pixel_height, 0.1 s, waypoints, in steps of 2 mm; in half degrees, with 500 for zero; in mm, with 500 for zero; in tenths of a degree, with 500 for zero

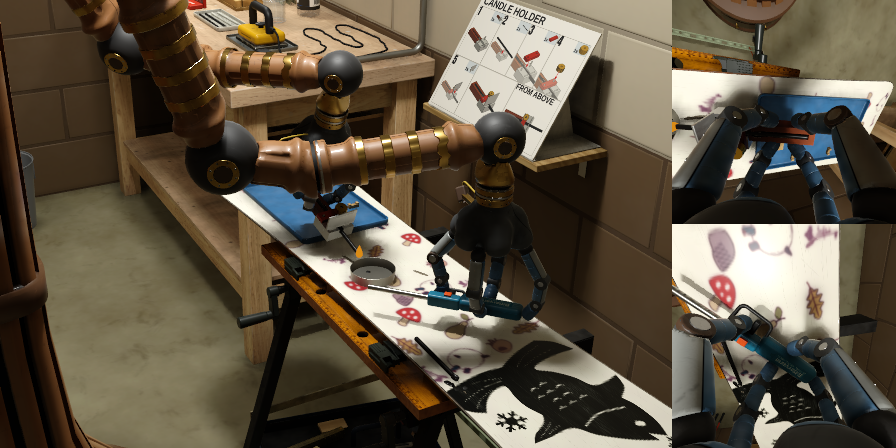R 249 804 1342, 1 100 0, 89 0 -45, 123, tips 0 -72 179, 19 1 179, 0 71 179, -28 1 179. L -41 776 1689, -18 95 25, -97 -21 11, 34, tips 0 28 177, 27 3 177, -3 -26 177, -26 -4 177. Base. Camera 1654, 0 44 90, 100 0 0

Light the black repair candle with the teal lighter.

R491295427500474500485t500502500i496501498m500493500r505501498 L311194439499500499485t498487493i485486492m514517490r516516491 B500499500
